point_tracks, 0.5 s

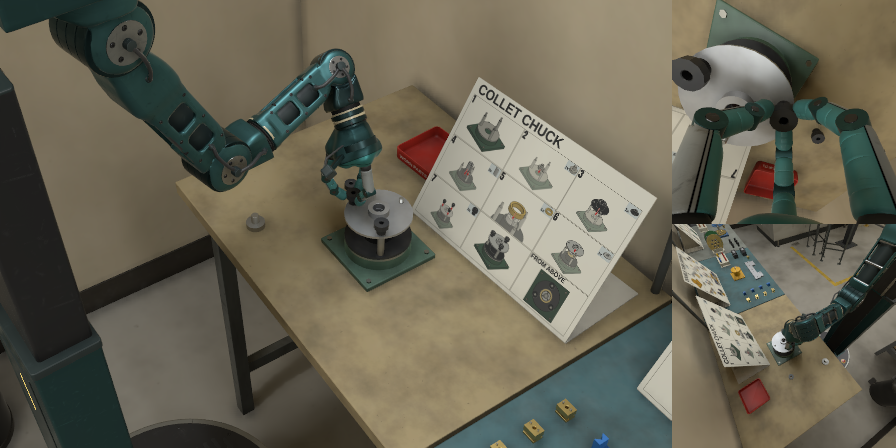R 33 -59 1676, 2 71 70, -52 -60 62, 21, tips 0 -20 152, 16 9 152, -16 9 152. Base. Camera 2101, -1 -71 -70
0: (352.6, 141.1, 1.591)
1: (358.6, 197.8, 1.663)
2: (346.8, 185.0, 1.688)
3: (0.000, -0.020, 0.152)
4: (0.016, 0.009, 0.152)
5: (-0.016, 0.009, 0.152)
base: (0.000, 0.000, 0.000)

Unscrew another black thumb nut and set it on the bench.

0: (352.3, 141.1, 1.592)
1: (359.2, 192.4, 1.674)
2: (345.1, 190.4, 1.678)
3: (0.000, -0.006, 0.147)
4: (0.000, 0.000, 0.143)
5: (0.000, 0.000, 0.143)
